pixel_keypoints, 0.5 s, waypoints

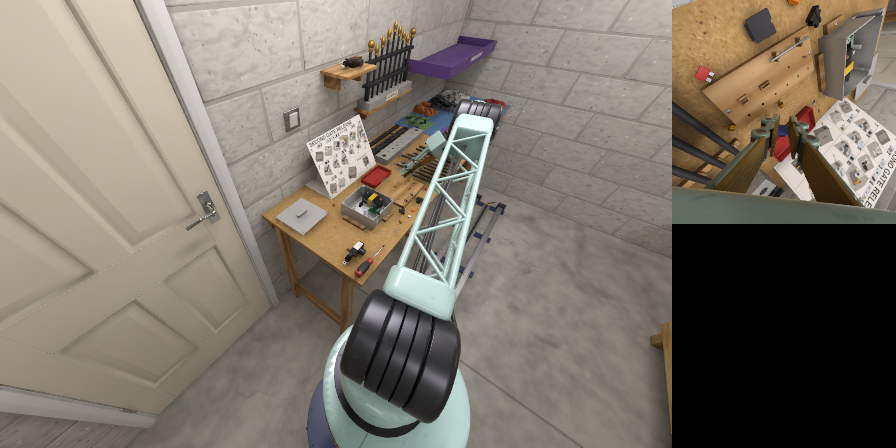R 368 -273 1280, -67 50 54, -72 -28 -63, 17. Base. Head -51 47. Camera 1652, 0 -68 -73

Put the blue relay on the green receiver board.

R596409498573426489571420501 B500500500
